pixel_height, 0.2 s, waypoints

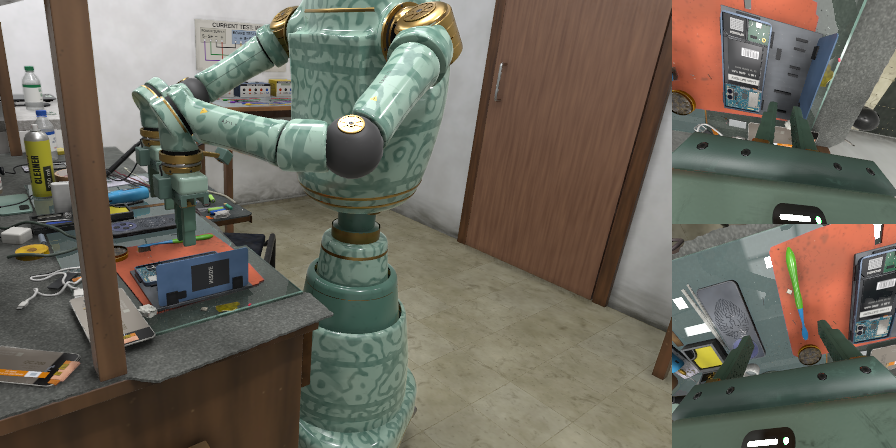R -362 344 1020, 0 100 -1, 59 -1 -81, 90. L -243 335 791, 1 100 1, 58 0 -82, 20. Base. Camera 450, 2 35 94, 100 -6 0

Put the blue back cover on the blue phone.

R161197106 L186242112500499501496 B500500500
